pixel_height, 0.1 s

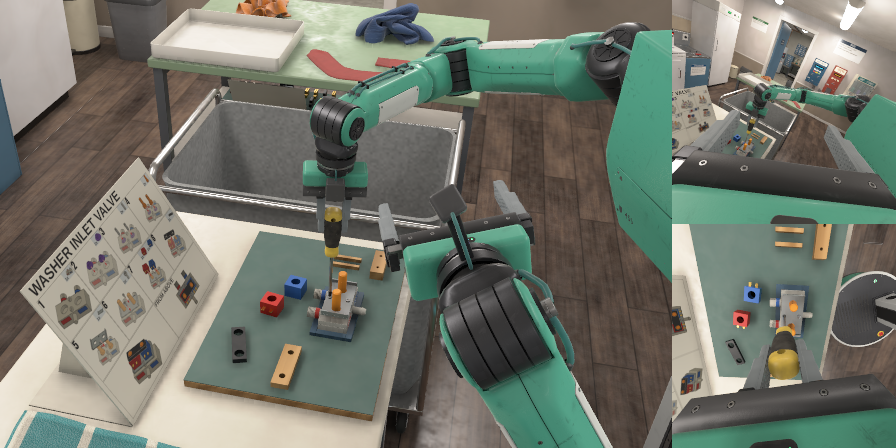R 23 796 1146, 0 100 0, 100 0 2, 31. L 127 433 662, -8 7 99, 97 -21 9, 110. Base. Camera 1028, 2 57 82, 100 -4 0

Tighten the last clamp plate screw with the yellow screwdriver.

R332224231500556500491 L442205595500500500500 B500500500
